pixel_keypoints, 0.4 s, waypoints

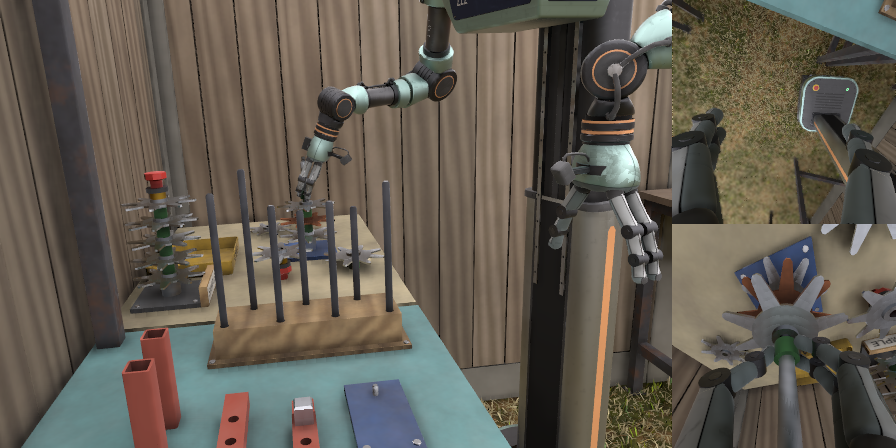R -77 -84 1349, -33 89 32, -20 26 -94, 17, tips 0 -16 144, 12 19 146, -12 17 146. L 349 39 699, 5 96 26, -36 -22 91, 126, tips 0 75 145, 12 -74 147, -12 -74 147. Base. Camera 422, -5 -97 -25

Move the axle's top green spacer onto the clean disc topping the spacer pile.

R482341484468407481466408491t500516493i500485495m500486495 L765409500 B500500500
